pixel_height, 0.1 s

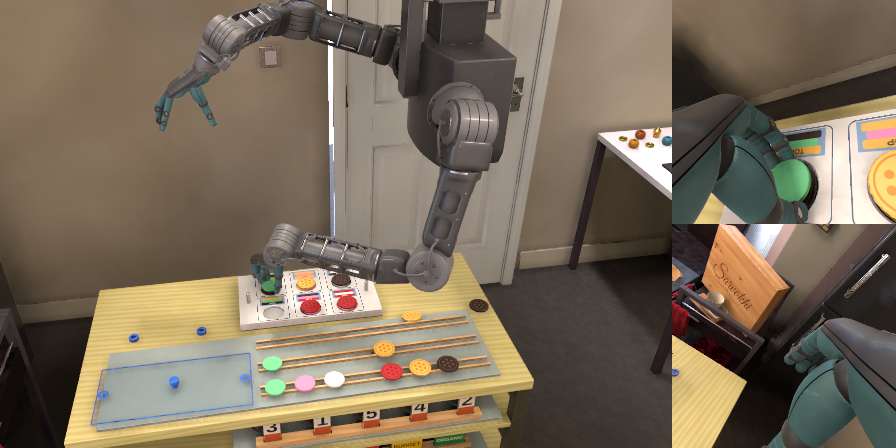R -355 607 1395, 0 100 0, -99 0 -16, 96, tips 15 -12 123, 21 106 124, 4 106 125, -13 107 122. L -184 1057 1356, 0 100 0, 62 0 -78, 40, tips 15 -19 124, 24 -74 126, 6 -74 125, -10 -41 61. Base. Camera 1095, 0 54 84, 100 1 0

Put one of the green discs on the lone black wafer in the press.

R187122488 L270283038499500499497t500500500i500502500m500502500r500500501 B500500500
